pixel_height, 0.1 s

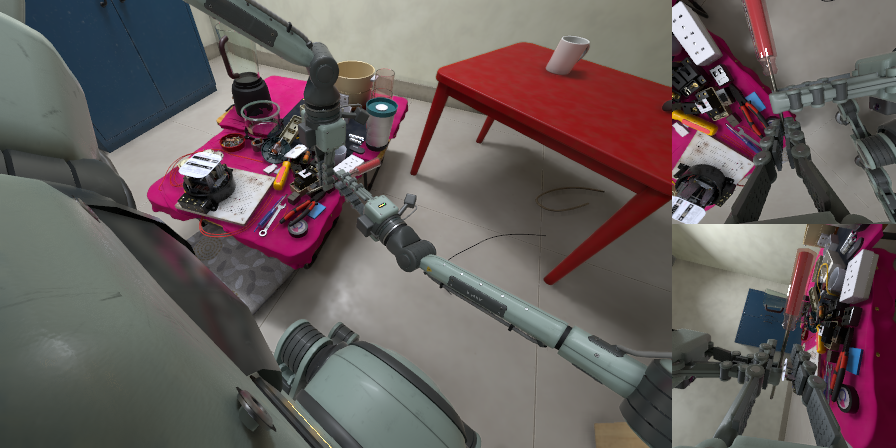R 16 429 470, -56 0 83, 0 100 0, 24. L -24 415 459, 0 100 0, 56 0 -83, 4. Camera 605, 0 78 62, 100 0 0

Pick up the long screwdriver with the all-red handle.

R340180176500500500500 L325180190500500500496
